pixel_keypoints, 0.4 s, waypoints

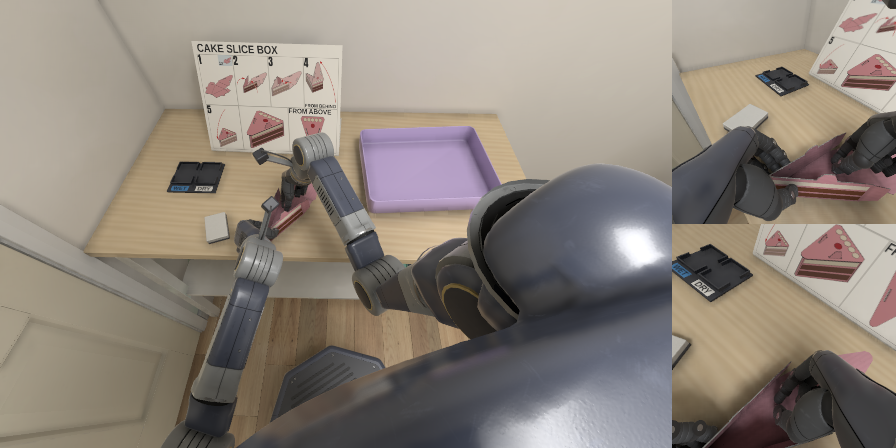R -139 -51 752, -25 80 54, -23 -59 77, 0, tips 13 38 122, 19 53 124, 6 44 69, -10 41 61, -22 40 56. L -170 15 695, 31 -4 95, 92 29 -28, 17, tips 16 -33 124, 20 -67 125, 4 -65 125, -13 -62 122, -28 -63 109. Base. Camera 633, 0 -53 -85

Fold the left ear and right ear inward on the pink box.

R454396456449463457447455466t500496501i498502502m500499506r500499505l501499504 L403512501437509504430506497t500490497i500506499m500504499r500502500l501501500 B500500500
